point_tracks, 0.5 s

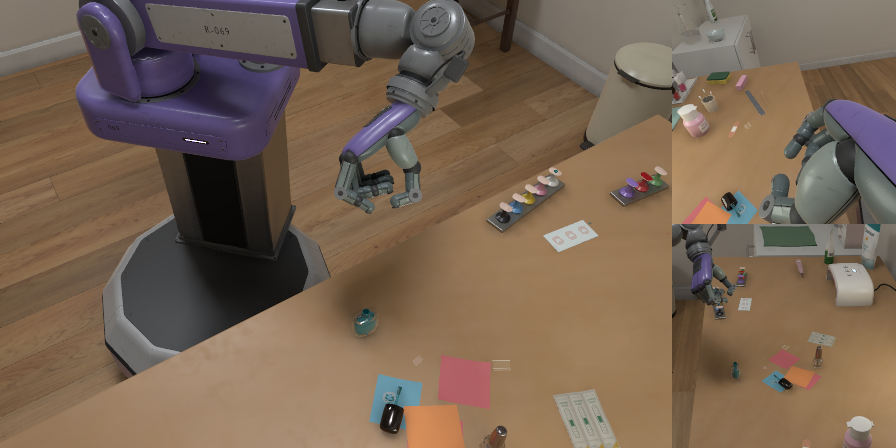R 57 -11 729, 18 98 10, -98 19 -6, 5, tips 18 30 103, 18 64 104, 6 36 86, -9 31 78, -18 32 70. Camera 766, 1 -67 -74
0: (364.9, 114.8, 0.717)
1: (392.5, 211.6, 0.729)
2: (372.2, 215.5, 0.728)
3: (0.018, 0.030, 0.103)
4: (0.018, 0.064, 0.104)
5: (0.006, 0.036, 0.086)
6: (-0.009, 0.031, 0.078)
7: (-0.018, 0.032, 0.070)

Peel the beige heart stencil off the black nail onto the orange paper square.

0: (416.5, 104.1, 0.796)
1: (443.2, 187.8, 0.829)
2: (427.0, 193.0, 0.823)
4: (0.018, 0.065, 0.105)
5: (0.006, 0.036, 0.087)
7: (-0.018, 0.032, 0.071)
